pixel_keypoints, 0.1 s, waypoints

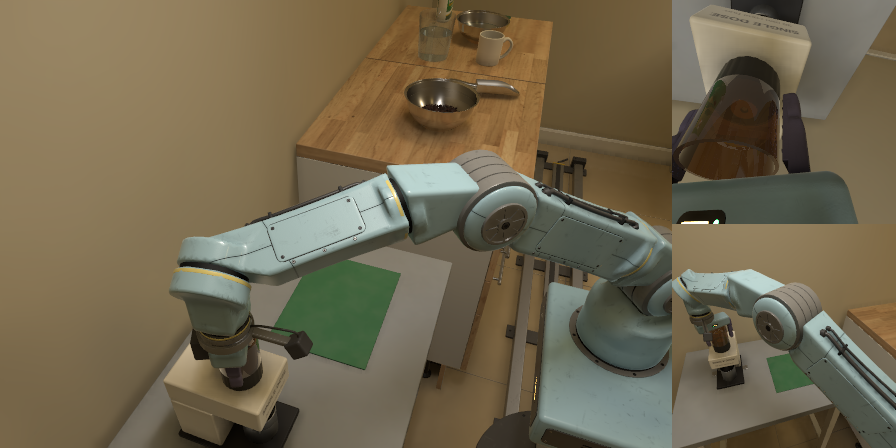R -135 204 688, 0 77 64, 7 64 -76, 72. Base. Camera 813, 0 -76 -65

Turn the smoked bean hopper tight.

R410622518396685494446732540 B500499500
